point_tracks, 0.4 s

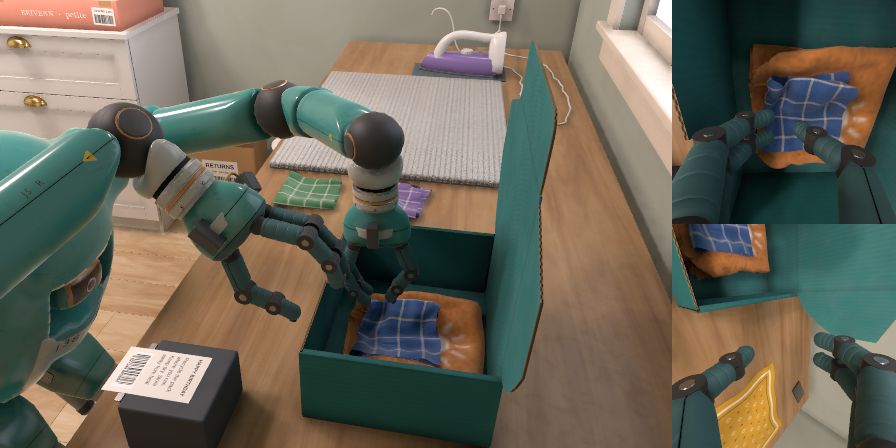R -27 68 611, 75 63 20, 63 -58 -52, 60, tips 0 -39 145, 12 38 147, -12 38 147. L 62 98 848, 6 86 51, 98 5 -20, 18, tips 0 18 145, 12 -17 146, -12 -18 146. Base. Camera 1382, 0 -85 -53
0: (218.2, 215.1, 0.587)
1: (286.9, 307.9, 0.632)
2: (333.5, 267.4, 0.590)
3: (0.000, -0.039, 0.145)
4: (0.012, 0.038, 0.147)
5: (-0.012, 0.038, 0.147)
10: (375.5, 219.4, 0.788)
11: (390.8, 292.2, 0.845)
12: (364.7, 290.2, 0.852)
13: (0.000, 0.018, 0.145)
14: (0.012, -0.017, 0.146)
15: (-0.012, -0.018, 0.146)
base: (0.000, 0.000, 0.000)

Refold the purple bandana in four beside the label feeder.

0: (218.3, 215.1, 0.587)
1: (286.8, 308.0, 0.632)
2: (333.6, 267.2, 0.590)
10: (376.0, 200.6, 0.779)
11: (395.2, 274.9, 0.836)
12: (362.0, 273.7, 0.844)
13: (0.000, 0.023, 0.145)
14: (0.012, -0.022, 0.146)
15: (-0.012, -0.022, 0.146)
